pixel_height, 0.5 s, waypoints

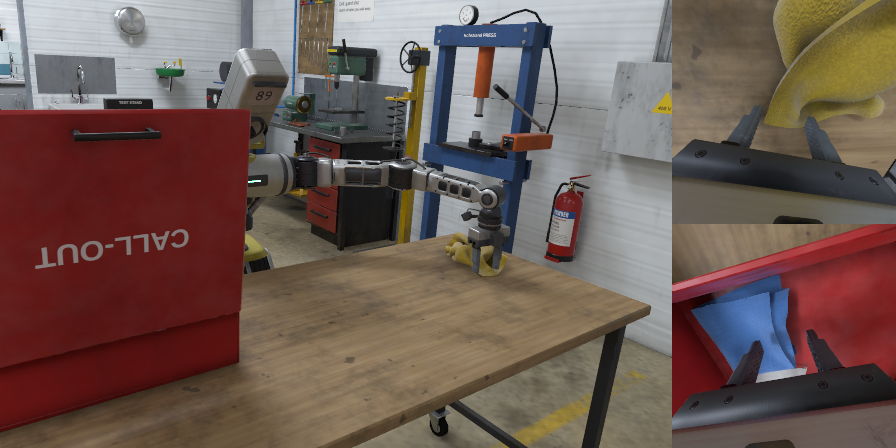R -359 507 1078, 0 100 0, 57 0 -82, 61. L 465 546 1487, 5 100 2, 92 -6 39, 61. Base. Camera 573, 1 28 96, 100 -5 0

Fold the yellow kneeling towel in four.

R156298065499500500500 L484271010500500500500 B500500500
